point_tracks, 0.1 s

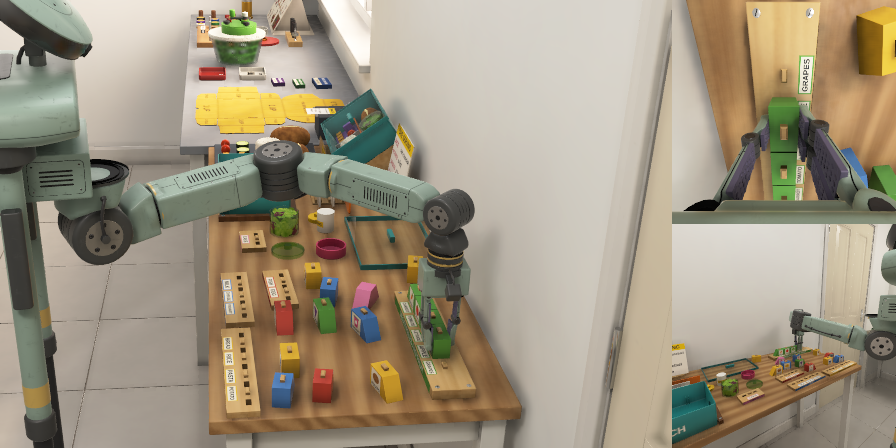R 189 204 1730, -3 92 40, -99 2 -12, 31. Base. Camera 926, 3 -92 -40
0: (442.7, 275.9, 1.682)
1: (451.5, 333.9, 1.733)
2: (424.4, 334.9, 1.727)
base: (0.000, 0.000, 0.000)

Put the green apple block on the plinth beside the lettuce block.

0: (442.7, 276.4, 1.682)
1: (454.7, 334.3, 1.734)
2: (421.1, 335.5, 1.727)
